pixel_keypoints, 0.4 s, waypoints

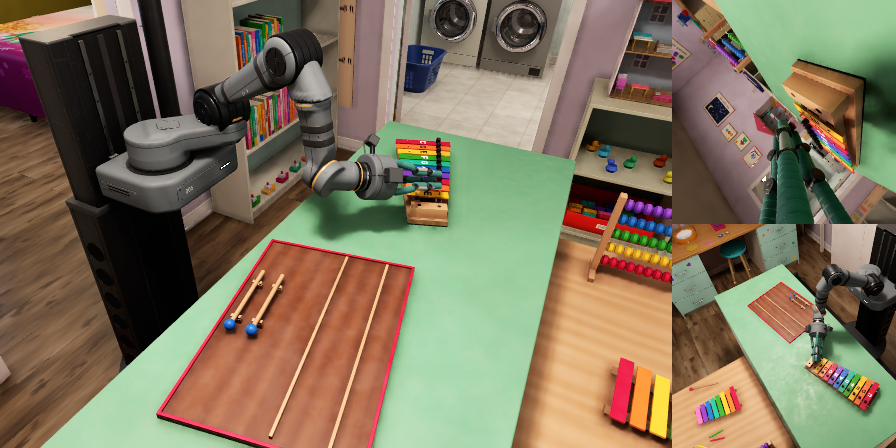R 232 -104 1136, 87 -1 49, -25 85 46, 16. Base. Camera 665, 2 -81 -58

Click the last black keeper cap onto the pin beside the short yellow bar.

R559433519602424517599440515 B500500500
